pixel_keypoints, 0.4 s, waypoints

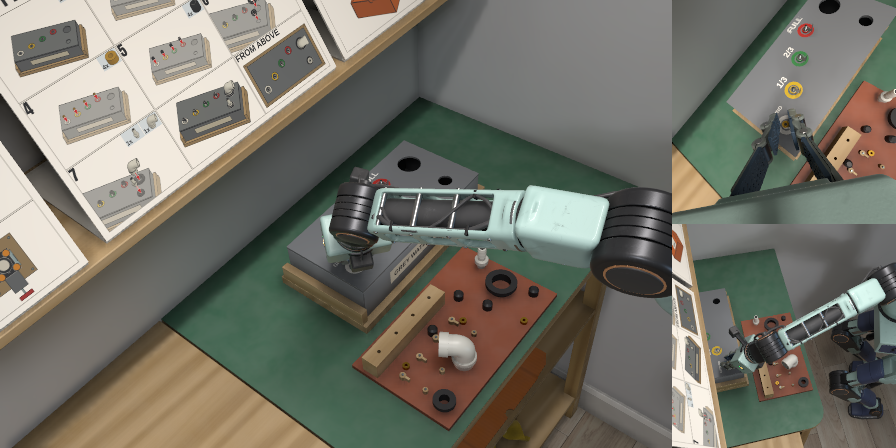R 29 48 1275, 0 22 98, 98 -19 4, 17. Base. Camera 1871, -10 -69 -71

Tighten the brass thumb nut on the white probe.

R540505509508552494524533506 B500500500
